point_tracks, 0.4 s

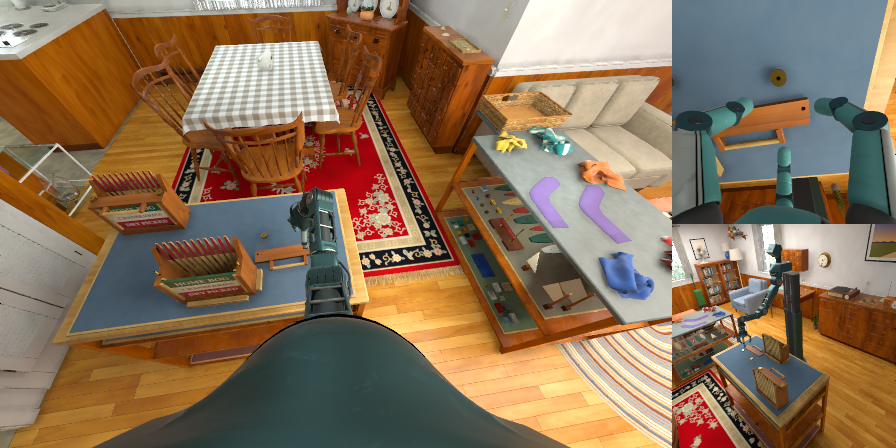R -110 40 895, 0 59 81, 87 40 -29, 81, tips 0 -49 152, 42 24 152, -42 24 152. Base. Camera 1692, 0 -59 -81
0: (302.8, 213.8, 0.799)
1: (295.3, 228.0, 0.910)
2: (317.4, 239.1, 0.881)
3: (0.000, -0.049, 0.152)
4: (0.042, 0.024, 0.152)
5: (-0.042, 0.024, 0.152)
base: (0.000, 0.000, 0.000)

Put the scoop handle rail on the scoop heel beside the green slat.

0: (303.1, 213.9, 0.799)
1: (295.6, 228.0, 0.911)
2: (317.8, 239.2, 0.881)
3: (0.000, -0.049, 0.153)
4: (0.043, 0.024, 0.152)
5: (-0.043, 0.024, 0.152)
base: (0.000, 0.000, 0.122)
